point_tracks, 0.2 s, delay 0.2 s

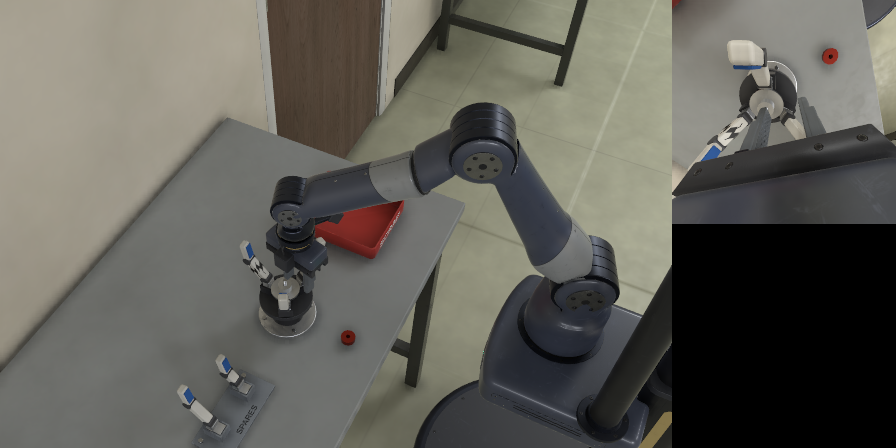R -71 105 1431, 0 64 77, 78 48 -40, 40. Camera 1315, 0 -64 -77
0: (295.0, 239.0, 1.339)
1: (286.1, 270.1, 1.443)
2: (309.8, 286.1, 1.419)

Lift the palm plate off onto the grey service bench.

0: (280.3, 241.5, 1.369)
1: (274.4, 270.3, 1.476)
2: (293.5, 289.1, 1.447)
